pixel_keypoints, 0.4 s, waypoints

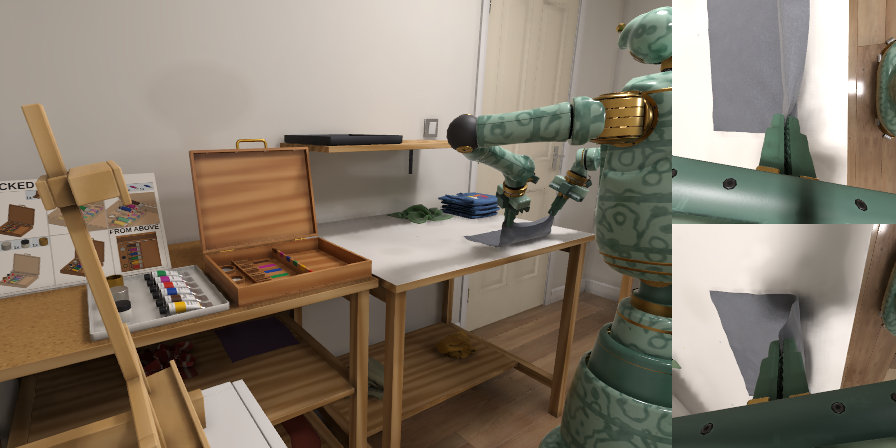R 785 -44 1485, -36 84 41, 59 54 -60, 2. L 571 -9 1356, 14 76 64, 27 59 -76, 3. Base. Camera 397, 0 -97 -23

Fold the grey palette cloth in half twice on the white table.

R734437500711477502718484498 L675451500674499497668491503 B525500500
